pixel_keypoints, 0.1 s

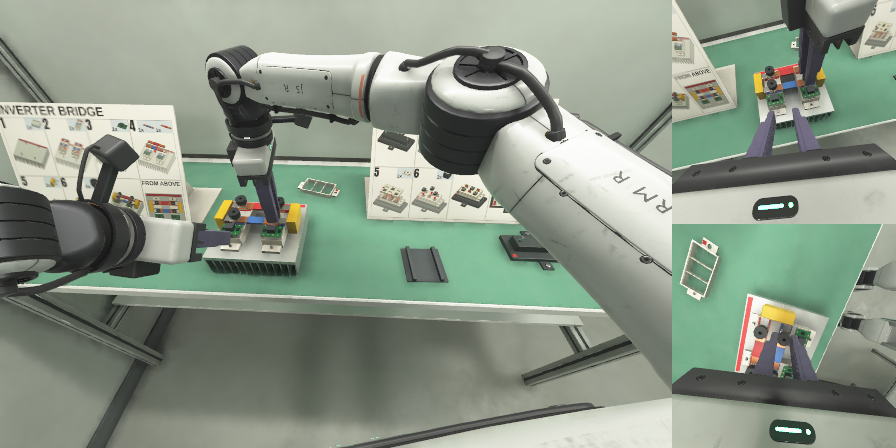R -137 -27 519, -1 68 73, 7 73 -68, 23. L -217 23 422, 9 6 99, 99 10 -9, 32. Base. Camera 472, 0 -68 -73

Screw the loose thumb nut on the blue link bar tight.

R425407503442466511432494493 L320517500 B500500500
